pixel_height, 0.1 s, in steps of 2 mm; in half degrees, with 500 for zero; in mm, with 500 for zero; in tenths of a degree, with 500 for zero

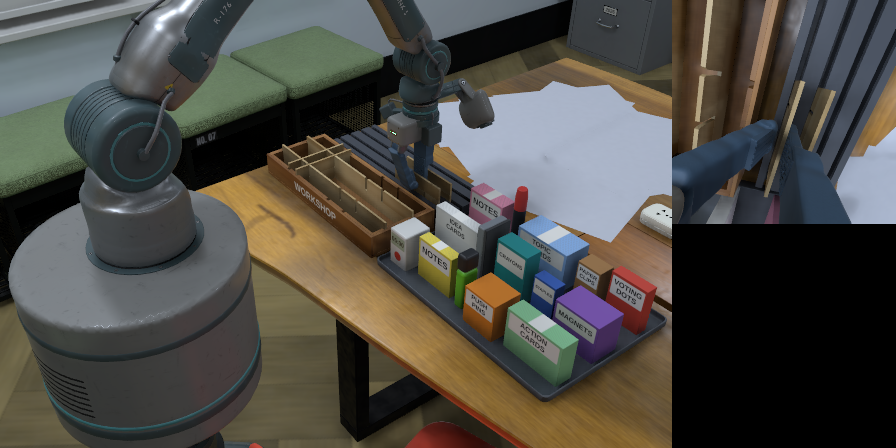R 132 753 1194, 1 100 0, 83 0 56, 10. Base. Camera 1556, -2 58 82, 100 3 0

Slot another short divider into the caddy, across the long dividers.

R417180402500500500490 B500500500
